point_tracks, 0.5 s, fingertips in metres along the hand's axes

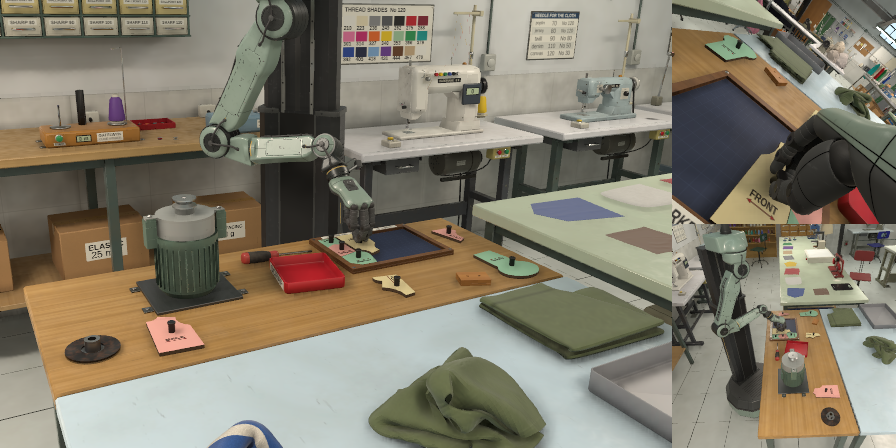R 64 31 1896, 2 96 26, 55 21 -81, 4, tips 20 43 149, 31 68 150, 9 64 150, -13 50 72. Base. Camera 679, 2 -95 -32
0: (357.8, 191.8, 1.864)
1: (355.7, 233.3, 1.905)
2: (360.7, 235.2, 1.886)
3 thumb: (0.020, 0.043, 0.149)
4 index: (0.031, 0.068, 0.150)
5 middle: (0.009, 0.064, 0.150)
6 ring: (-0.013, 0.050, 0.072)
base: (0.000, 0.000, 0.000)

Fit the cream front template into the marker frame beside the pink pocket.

0: (356.1, 193.0, 1.864)
1: (354.4, 234.6, 1.904)
2: (358.5, 236.2, 1.888)
3 thumb: (0.021, 0.048, 0.147)
4 index: (0.030, 0.065, 0.149)
5 middle: (0.009, 0.063, 0.150)
